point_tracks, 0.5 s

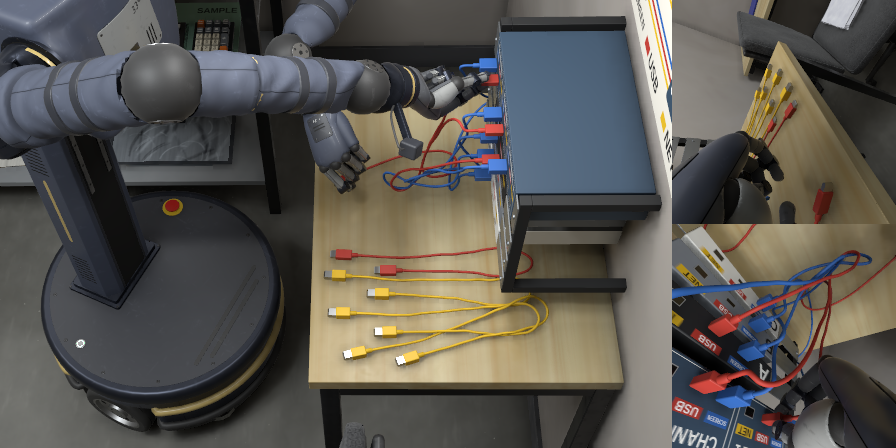R 215 -210 1506, 91 -37 18, -5 33 94, 0, tips 12 39 123, 16 56 126, 6 46 62, -11 43 56, -22 41 51. L 27 -83 1671, 52 42 74, -12 -82 55, 12, tips 17 -28 107, 17 -66 108, 7 -44 74, -10 -41 66, -22 -40 59. Camera 1394, -3 -55 -84
0: (407.5, 109.7, 1.484)
1: (481.7, 78.0, 1.497)
2: (479.2, 84.2, 1.516)
3: (0.012, 0.039, 0.123)
4: (0.016, 0.056, 0.126)
5: (0.006, 0.046, 0.062)
6: (-0.011, 0.043, 0.056)
7: (-0.022, 0.041, 0.051)
10: (312.2, 136.6, 1.582)
11: (350.5, 164.5, 1.680)
12: (352.9, 180.1, 1.662)
13: (0.017, -0.028, 0.107)
14: (0.017, -0.066, 0.108)
15: (0.007, -0.044, 0.074)
16: (-0.010, -0.041, 0.066)
17: (-0.022, -0.040, 0.059)

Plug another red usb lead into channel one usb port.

0: (405.6, 108.3, 1.484)
1: (481.1, 75.4, 1.490)
2: (477.3, 85.3, 1.519)
3: (0.015, 0.019, 0.125)
4: (0.015, 0.073, 0.126)
5: (0.006, 0.042, 0.071)
6: (-0.010, 0.041, 0.064)
7: (-0.021, 0.038, 0.057)
10: (310.9, 142.7, 1.584)
11: (342.3, 162.8, 1.692)
12: (350.1, 175.5, 1.677)
13: (0.018, -0.029, 0.106)
14: (0.018, -0.065, 0.108)
16: (-0.010, -0.040, 0.067)
17: (-0.021, -0.040, 0.059)
